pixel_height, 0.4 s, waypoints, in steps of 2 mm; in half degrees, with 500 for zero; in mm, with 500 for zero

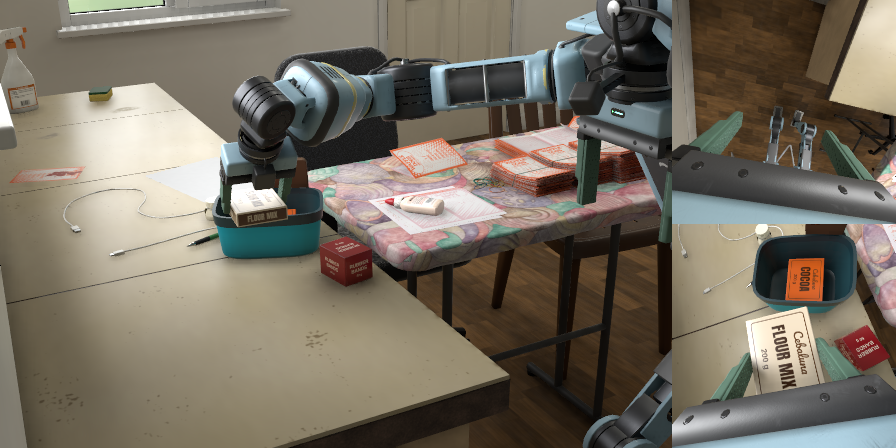R -152 458 1241, -18 87 47, 94 2 33, 84. L 290 311 777, 0 100 0, -41 0 91, 110. Camera 1326, -1 38 93, 100 4 0

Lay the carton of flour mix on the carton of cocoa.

R267178427500532500496 L625209508
